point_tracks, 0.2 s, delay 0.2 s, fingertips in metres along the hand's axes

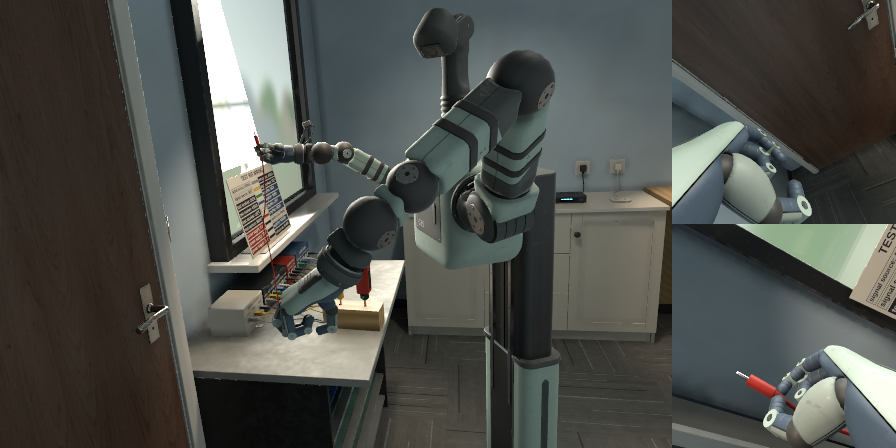R -237 -231 1480, -72 -11 -69, -70 20 69, 0, tips 14 30 91, 16 45 92, 6 37 55, -8 35 49. L -40 163 714, 7 91 41, 99 -10 3, 13, tips 14 -21 91, 14 -58 92, 6 -37 62, -8 -34 56. Base. Camera 739, -8 -96 -25
0: (287.2, 154.3, 1.563)
1: (257.9, 144.9, 1.473)
2: (254.0, 147.0, 1.487)
3 thumb: (0.014, 0.030, 0.091)
4 index: (0.016, 0.045, 0.092)
5 middle: (0.006, 0.037, 0.055)
6 ring: (-0.008, 0.035, 0.049)
10: (298.5, 263.4, 0.664)
11: (318.7, 334.7, 0.714)
12: (295.7, 337.2, 0.713)
13 thumb: (0.014, -0.021, 0.091)
14 index: (0.014, -0.058, 0.092)
15 middle: (0.006, -0.037, 0.062)
16 ring: (-0.008, -0.034, 0.056)
base: (0.000, 0.000, 0.000)

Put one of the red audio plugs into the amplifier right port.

0: (287.4, 154.2, 1.565)
1: (258.1, 144.9, 1.475)
2: (254.2, 147.0, 1.489)
3 thumb: (0.015, 0.034, 0.089)
4 index: (0.017, 0.042, 0.090)
10: (298.9, 262.2, 0.666)
11: (319.1, 333.5, 0.716)
12: (295.7, 336.0, 0.714)
15 middle: (0.006, -0.036, 0.062)
16 ring: (-0.009, -0.034, 0.056)
base: (-0.063, -0.085, 0.000)
